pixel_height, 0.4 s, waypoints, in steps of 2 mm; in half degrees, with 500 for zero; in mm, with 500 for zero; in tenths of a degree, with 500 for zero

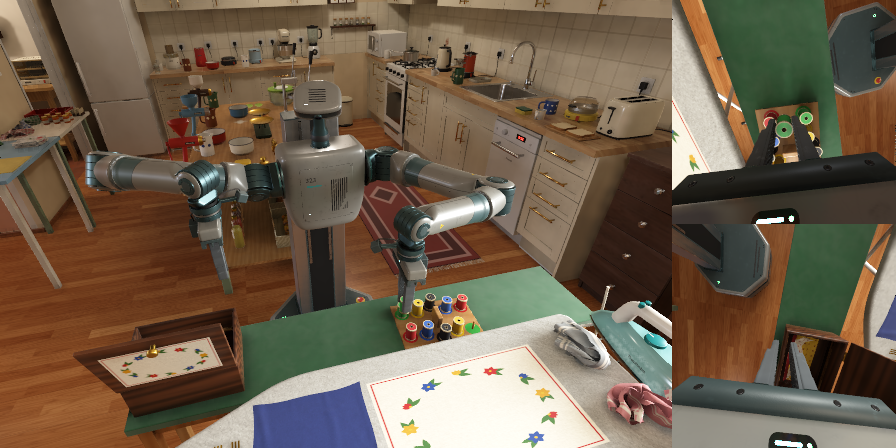R -307 597 725, 1 100 0, 29 0 -96, 20. L 167 726 728, 0 100 0, -15 0 99, 29. Base. Camera 1633, -2 54 84, 100 3 0

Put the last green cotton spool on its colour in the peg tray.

R222270518 L469302452500500499496 B500500500
